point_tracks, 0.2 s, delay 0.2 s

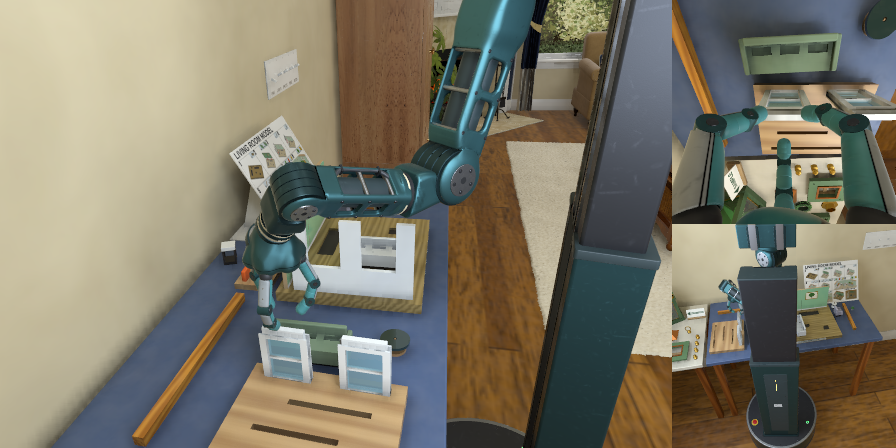R -91 144 777, 5 90 44, 71 28 -65, 46, tips 0 -31 152, 28 16 152, -27 16 152. Base. Camera 631, -5 -89 -44
0: (272.8, 246.3, 0.724)
1: (268.3, 301.4, 0.798)
2: (293.4, 317.3, 0.755)
3: (0.000, -0.031, 0.152)
4: (0.028, 0.016, 0.152)
5: (-0.027, 0.016, 0.152)
base: (0.000, 0.000, 0.000)

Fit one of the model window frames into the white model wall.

0: (275.7, 264.6, 0.737)
1: (270.6, 316.6, 0.812)
2: (295.6, 333.5, 0.769)
3: (0.000, -0.032, 0.152)
5: (-0.027, 0.015, 0.152)
base: (0.000, 0.000, -0.001)
